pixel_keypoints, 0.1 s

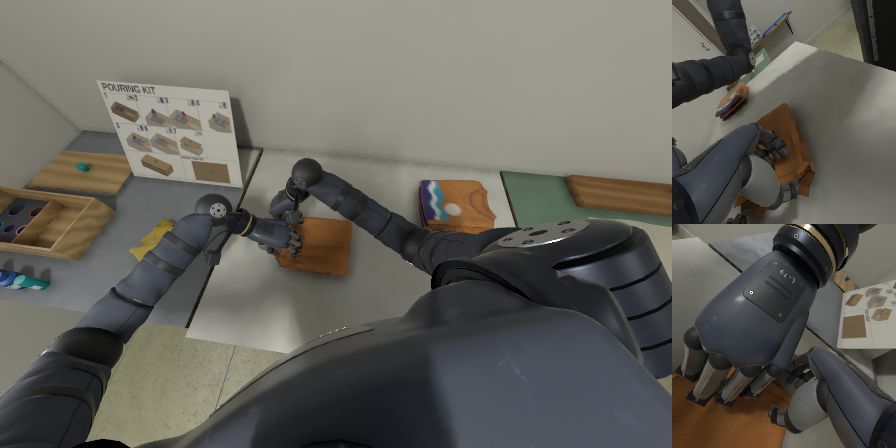R -138 -4 692, 16 51 84, -98 -3 21, 39, tips 15 20 124, 21 74 125, 4 75 125, -13 75 121, -28 77 109. L -149 83 641, 8 50 86, -99 -2 11, 38, tips 15 -22 124, 21 -73 125, 4 -76 126, -13 -74 122, -27 -76 109. Base. Head -25 60. Camera 639, 0 -50 -87

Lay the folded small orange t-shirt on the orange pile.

R440463502466498499445497503t499499500i500500500m500499500r500500500l500500500 L433513503440541502456542502t500499501i500501500m500502500r500500500l500500500 B500500500
